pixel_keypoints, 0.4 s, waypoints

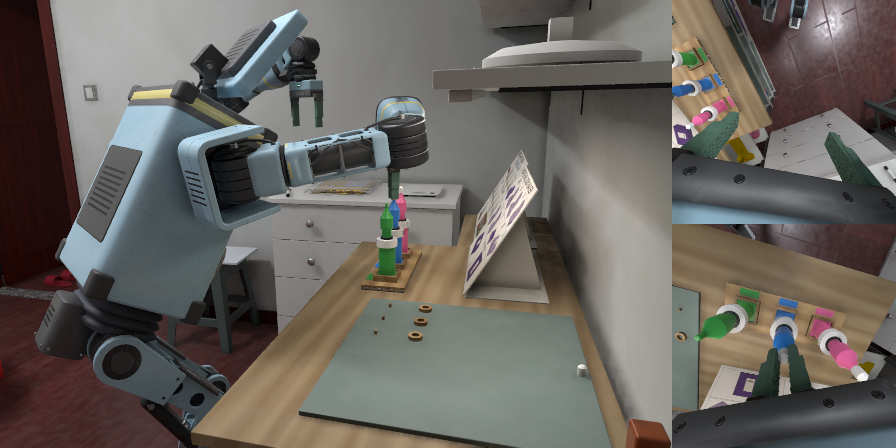R 154 -80 1381, 3 97 24, -18 -23 96, 13. L -86 -302 1532, 3 97 24, -60 -17 78, 110. Base. Camera 476, -3 -97 -24

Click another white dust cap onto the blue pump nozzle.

R556387500559457495553452505 L469286501459347501483349501 B500500500
